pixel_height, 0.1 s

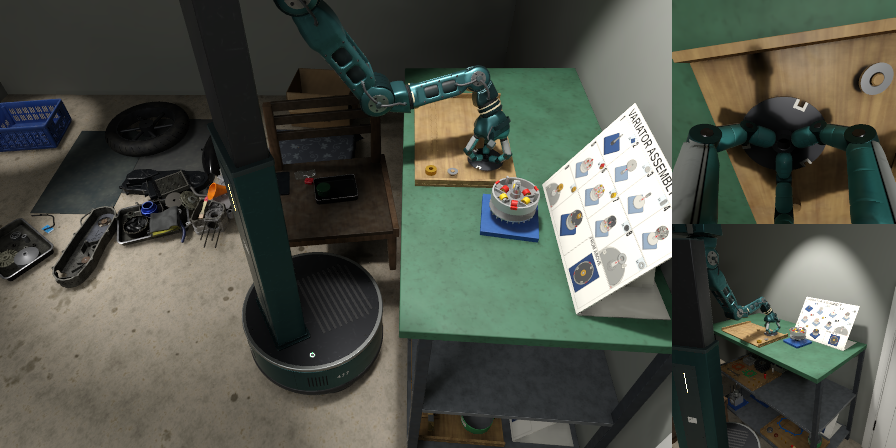R 371 943 1139, 0 100 0, -73 0 69, 21, tips 0 -19 134, 16 9 134, -16 9 134. Base. Camera 964, -4 72 69, 100 6 0

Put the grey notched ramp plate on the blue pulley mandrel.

R484158021500500500485t500503499i494497498m506497498 B500500500
